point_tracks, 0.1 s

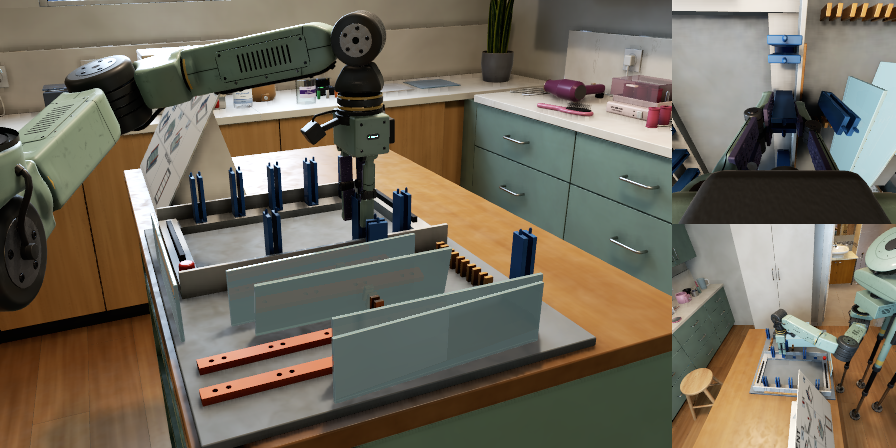R 38 -20 903, 3 93 37, 37 33 -87, 25. Base. Camera 405, -3 -93 -37
0: (359.5, 129.7, 0.859)
1: (354.6, 204.8, 0.923)
2: (366.9, 214.4, 0.884)
base: (0.000, 0.000, 0.000)

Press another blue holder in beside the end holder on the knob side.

0: (359.7, 138.7, 0.864)
1: (358.0, 215.5, 0.917)
2: (363.5, 219.9, 0.899)
